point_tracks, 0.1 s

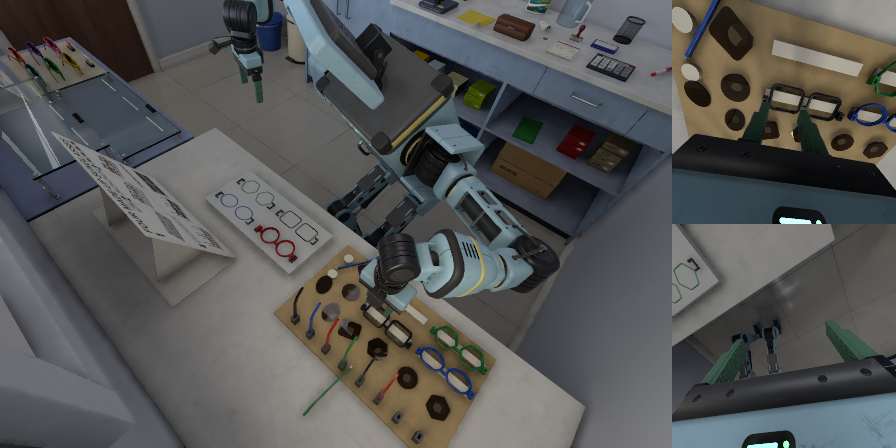R -263 -422 1036, -6 60 80, -52 -70 49, 110. L 99 186 767, -7 60 80, 74 57 -36, 40. Base. Camera 793, 6 -60 -80
0: (244.6, 48.4, 0.941)
1: (259.0, 98.5, 1.004)
2: (242.7, 77.5, 1.068)
10: (388.2, 279.7, 0.672)
11: (388.4, 312.4, 0.757)
12: (368.0, 295.4, 0.778)
base: (0.000, 0.000, 0.000)

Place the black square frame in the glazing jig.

0: (244.5, 48.5, 0.941)
1: (258.9, 98.6, 1.005)
2: (242.6, 77.5, 1.068)
10: (401.6, 289.8, 0.662)
11: (400.5, 321.8, 0.747)
12: (379.5, 304.4, 0.769)
